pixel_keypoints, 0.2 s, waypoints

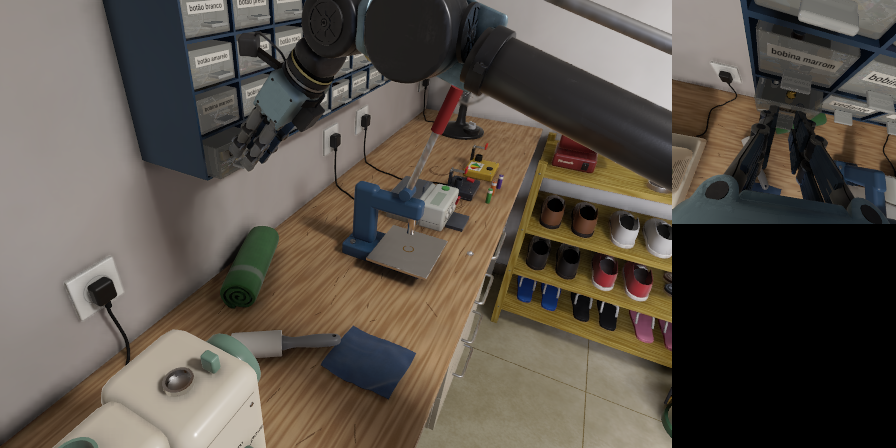R -132 -119 661, -56 47 68, 50 -47 73, 22. Camera 646, 2 -84 -54

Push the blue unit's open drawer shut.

R440307516397390514414377513
